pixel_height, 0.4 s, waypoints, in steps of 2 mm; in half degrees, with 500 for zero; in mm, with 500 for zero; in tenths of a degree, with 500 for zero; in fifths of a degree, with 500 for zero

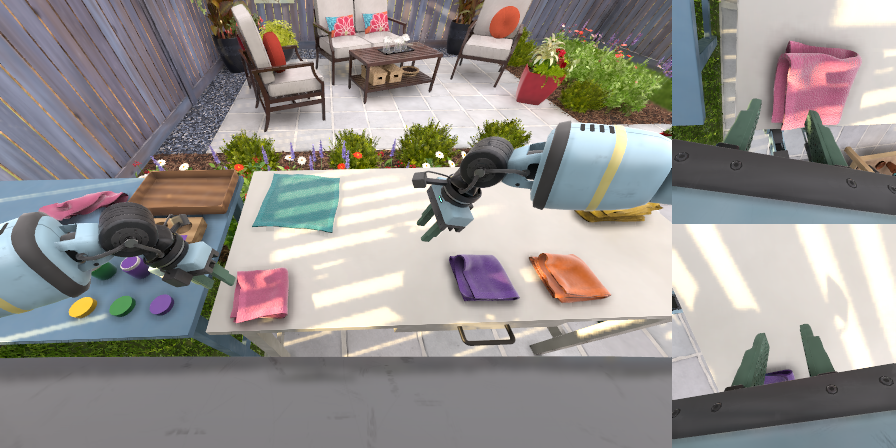R 218 446 340, -21 98 4, -1 -4 100, 36. L -269 490 224, 31 95 0, 95 -31 -1, 50. Base. Head 0 52. Camera 1361, 0 78 63, 100 0 0

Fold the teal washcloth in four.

R423227457500500500500 L218279435500500500500 B543500500 E501500
